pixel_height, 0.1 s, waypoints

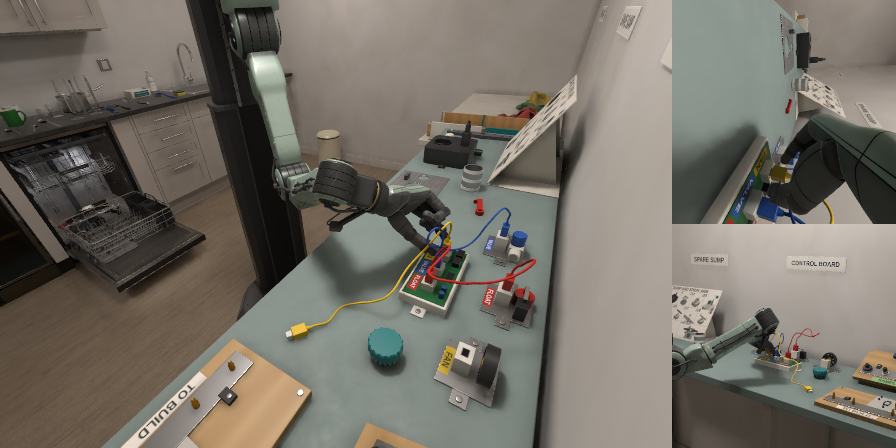R 193 396 506, 65 63 -42, 56 -3 83, 19, tips 20 30 148, 20 84 150, 8 52 88, -13 49 79. Base. Camera 459, -3 56 83, 100 6 0

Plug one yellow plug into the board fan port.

R423238074506515511504t500496501i500499500m499500500r500500500 B501500500
